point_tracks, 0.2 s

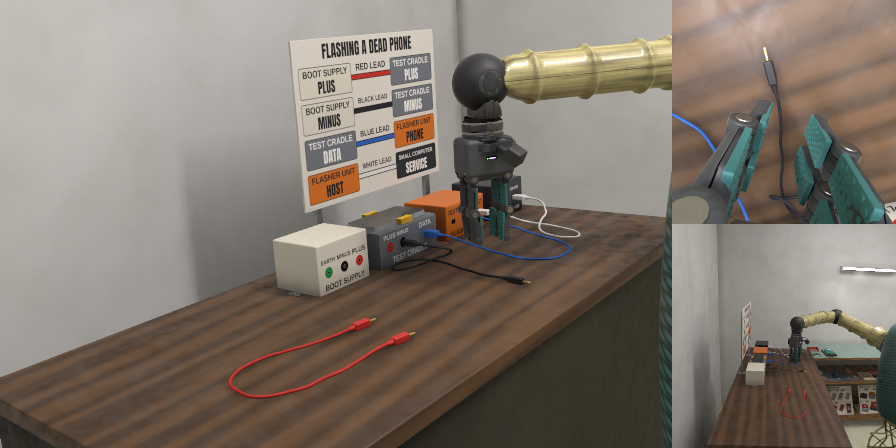R 240 7 1223, 8 97 24, -96 14 -22, 32. Base. Camera 400, -8 -97 -24
0: (482.4, 153.1, 1.194)
1: (500.2, 225.2, 1.228)
2: (470.2, 229.8, 1.217)
base: (0.000, 0.000, 0.000)

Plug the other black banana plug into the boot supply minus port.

0: (490.1, 155.5, 1.184)
1: (505.4, 227.3, 1.225)
2: (480.1, 233.7, 1.201)
